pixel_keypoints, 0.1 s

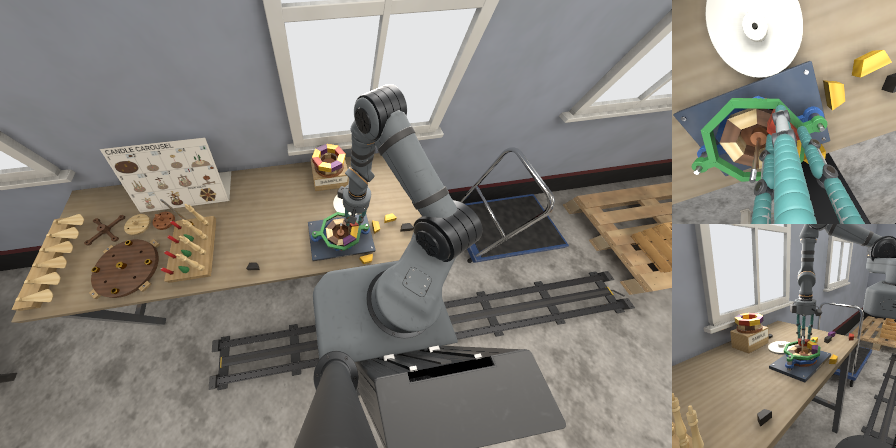R 75 -16 959, 0 46 89, 85 -47 24, 40. Base. Camera 940, 0 -46 -89

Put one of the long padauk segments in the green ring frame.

R518471504511498505521490502
